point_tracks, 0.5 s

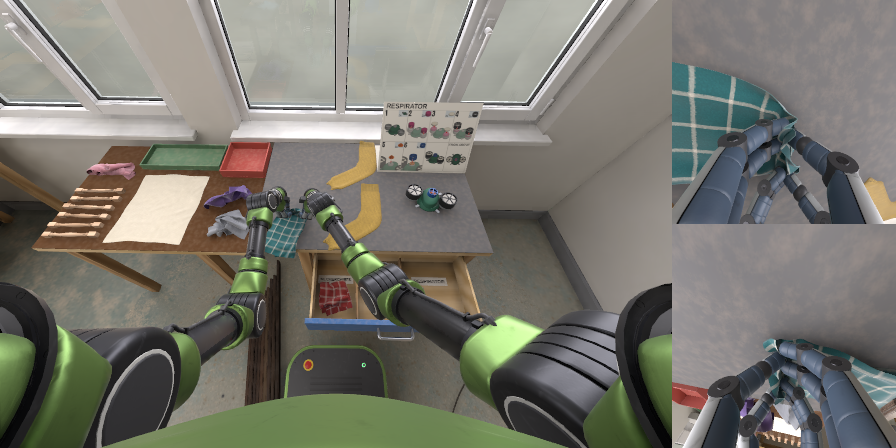R -133 -46 994, -37 34 86, 6 94 -35, 0, tips 0 -8 145, 12 4 146, -12 3 147. L -203 -51 996, 10 36 93, 15 -93 35, 0, tips 0 8 146, 12 -3 146, -12 -3 147. Base. Head 0 57. Camera 1601, 0 -54 -84
0: (311.2, 199.5, 0.890)
1: (303.1, 209.6, 0.998)
2: (303.1, 214.1, 0.991)
3: (0.000, -0.008, 0.145)
4: (0.012, 0.004, 0.146)
5: (-0.012, 0.003, 0.147)
10: (276.8, 197.6, 0.885)
11: (286.7, 208.7, 1.000)
12: (285.7, 213.1, 0.993)
13: (0.000, 0.008, 0.146)
14: (0.012, -0.003, 0.146)
15: (-0.012, -0.003, 0.147)
base: (0.000, 0.000, 0.000)
head: (0.002, 0.999)

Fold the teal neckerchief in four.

0: (311.2, 199.5, 0.890)
1: (303.1, 209.7, 0.998)
2: (303.1, 214.1, 0.991)
3: (0.000, 0.003, 0.140)
4: (0.012, -0.005, 0.142)
5: (-0.012, -0.006, 0.142)
10: (277.2, 196.4, 0.888)
11: (288.0, 203.5, 1.010)
12: (285.0, 216.1, 0.990)
13: (0.000, 0.028, 0.145)
14: (0.012, -0.028, 0.147)
15: (-0.012, -0.028, 0.147)
